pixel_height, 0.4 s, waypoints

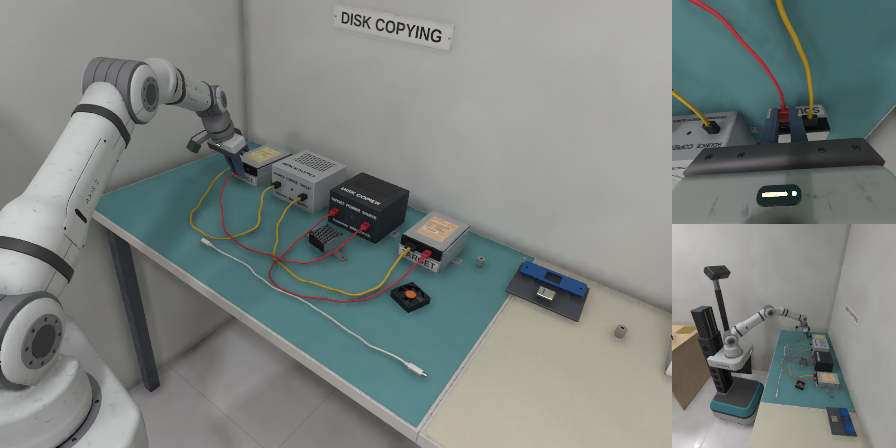R -235 578 1148, 21 94 27, -79 0 61, 14. Base. Camera 637, 4 54 84, 100 -7 0

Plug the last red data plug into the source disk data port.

R241167058500501500486 B500500500
